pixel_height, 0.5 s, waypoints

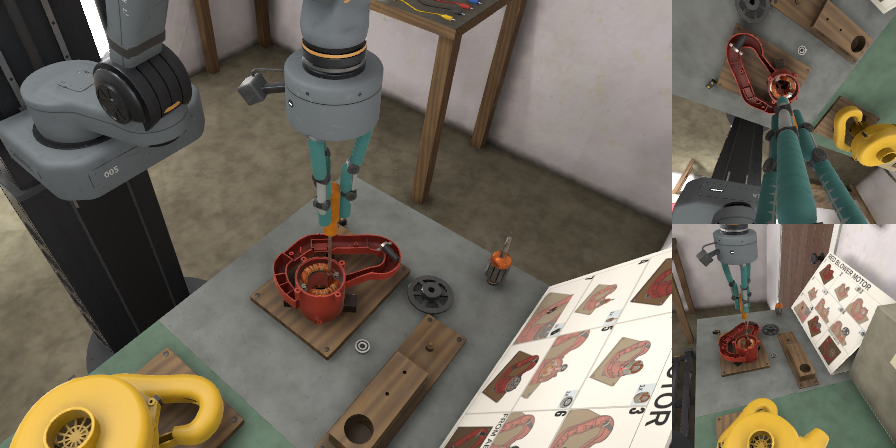R 1 456 453, 0 100 -4, 52 -3 -85, 18. Camera 670, 1 73 68, 100 -2 0

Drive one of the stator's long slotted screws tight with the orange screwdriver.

R338208212503506500492
